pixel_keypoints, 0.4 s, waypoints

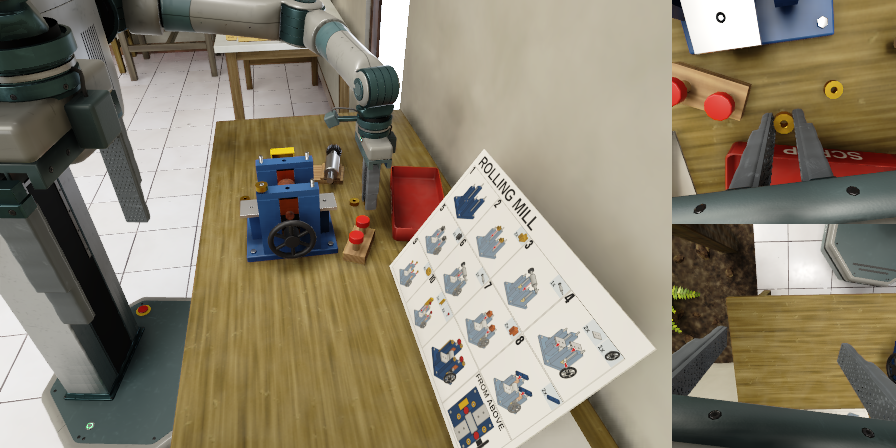R -219 29 425, 0 78 62, 2 -62 78, 128. L 74 -53 982, -1 78 62, -17 -61 77, 21. Base. Camera 1424, 0 -79 -62

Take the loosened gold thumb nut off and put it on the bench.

R225377499237634499302476499 L537417537533477530536490539 B500500500
